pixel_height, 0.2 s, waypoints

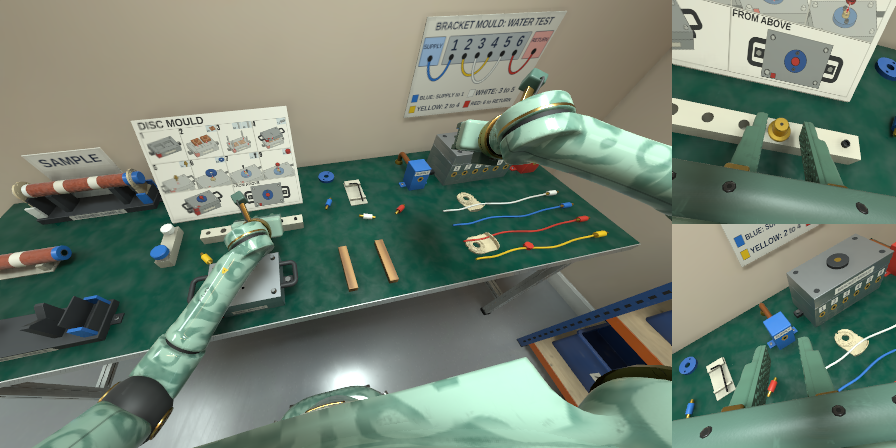R 289 268 446, 15 57 81, 98 2 -19, 30. L -205 486 413, -17 58 80, 98 0 21, 34. Base. Head -12 51. Camera 561, 0 78 63, 100 0 0

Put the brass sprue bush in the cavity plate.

R467142292 L264218067500499500500
